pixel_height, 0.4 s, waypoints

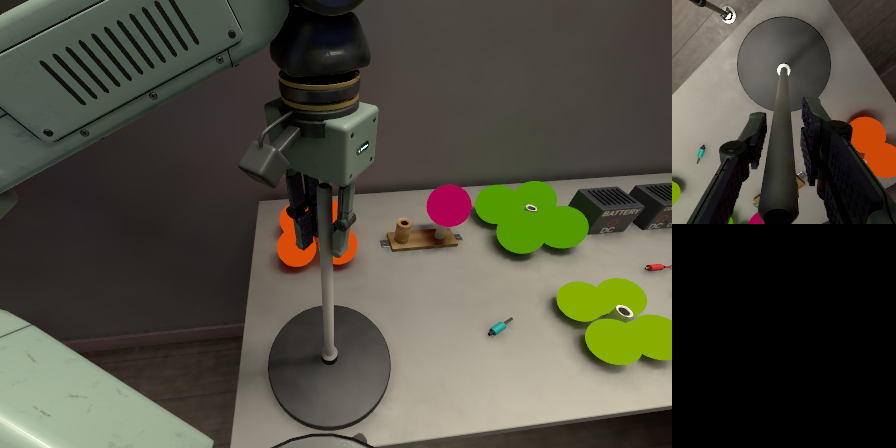R -12 244 253, 0 100 -1, -82 1 57, 28. Base. Head -6 42. Camera 565, 0 67 74, 100 0 0

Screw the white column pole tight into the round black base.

R324233322500500500482
